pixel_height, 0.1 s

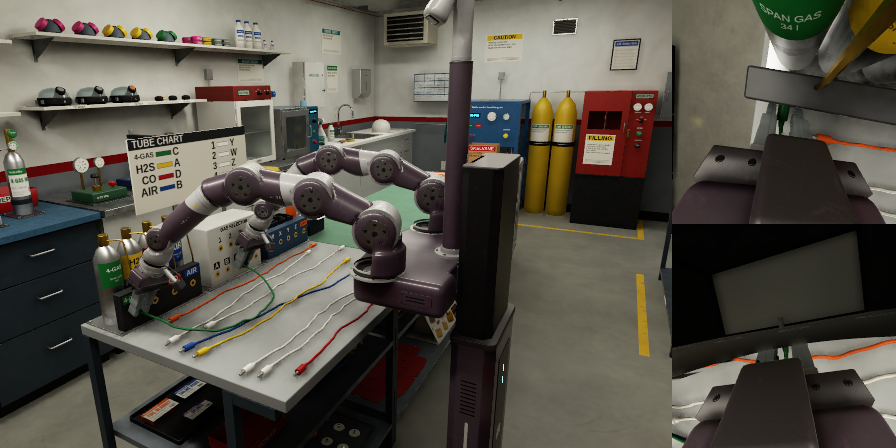R -329 570 1515, -43 89 15, 51 11 86, 23. L -533 559 1161, -42 91 8, 50 16 85, 23. Base. Camera 623, -1 28 96, 100 2 0

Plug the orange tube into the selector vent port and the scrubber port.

R243260063501500502500 L140305073500499500500 B500500500
